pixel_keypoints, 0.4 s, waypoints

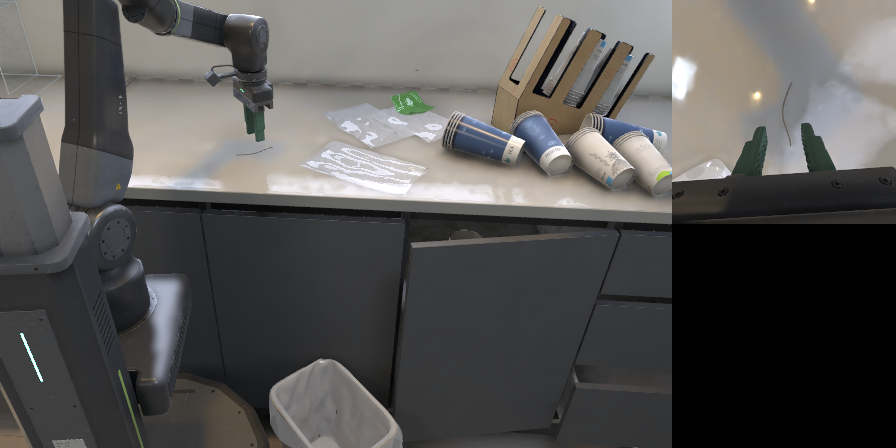R -187 -213 1307, -1 82 57, -54 -48 69, 36. Camera 1422, 1 -82 -57

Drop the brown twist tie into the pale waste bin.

R415289501424370501414356501
